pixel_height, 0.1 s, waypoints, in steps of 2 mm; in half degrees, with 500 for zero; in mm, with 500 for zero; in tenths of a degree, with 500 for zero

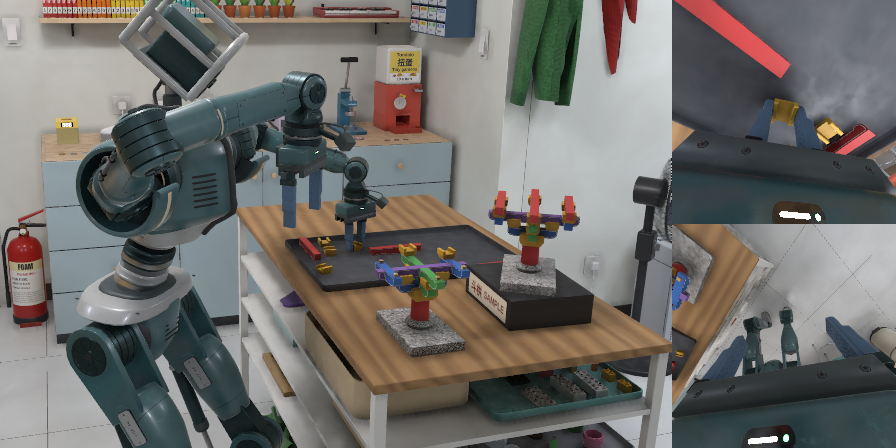R -50 408 1411, 0 100 0, -33 0 -95, 110. L 65 726 2192, 0 100 0, -74 0 -67, 30. Base. Camera 1551, 1 29 96, 100 -2 0

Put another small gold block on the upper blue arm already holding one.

R302210572 L357233431499501500496 B500500500
